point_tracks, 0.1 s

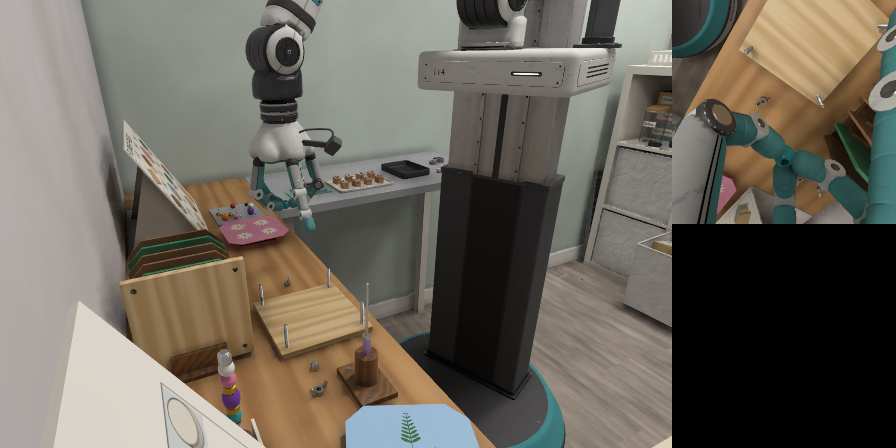R -87 -28 748, 2 92 39, -99 7 -11, 11, tips 0 -13 132, 104 -34 137, 8 12 133, -8 11 133, -104 -34 137. Camera 444, -2 -92 -38
0: (279.9, 137.6, 0.701)
1: (293.7, 206.1, 0.750)
2: (275.5, 207.2, 0.746)
3: (0.000, -0.013, 0.132)
4: (0.104, -0.034, 0.137)
5: (0.008, 0.012, 0.133)
6: (-0.008, 0.011, 0.133)
7: (-0.104, -0.034, 0.137)

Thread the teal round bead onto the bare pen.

0: (293.4, 142.1, 0.652)
1: (306.1, 215.0, 0.701)
2: (288.9, 216.5, 0.697)
3: (0.000, -0.012, 0.131)
4: (0.107, -0.035, 0.134)
5: (0.006, 0.010, 0.132)
6: (-0.006, 0.010, 0.132)
7: (-0.107, -0.035, 0.134)
